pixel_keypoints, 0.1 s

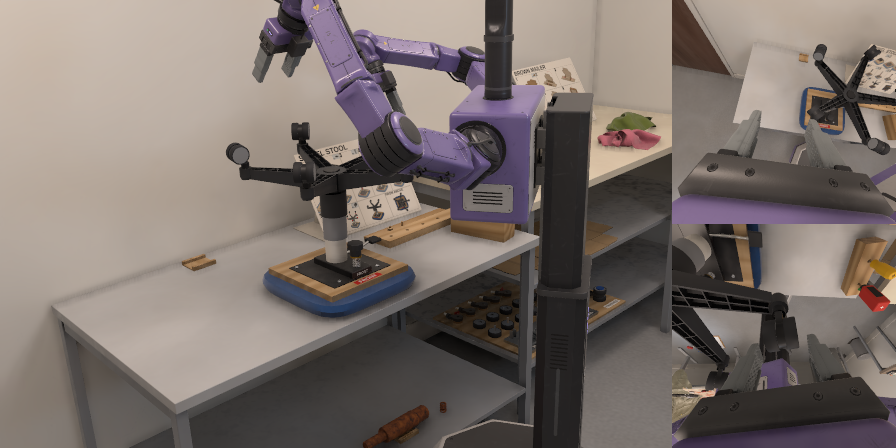R 159 -301 2134, 42 91 4, 57 -30 77, 63. L -125 -308 1546, -35 60 72, 76 -26 59, 62. Base. Camera 1600, -6 -94 -34

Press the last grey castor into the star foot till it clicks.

R537244490547308490563301490 L456201500
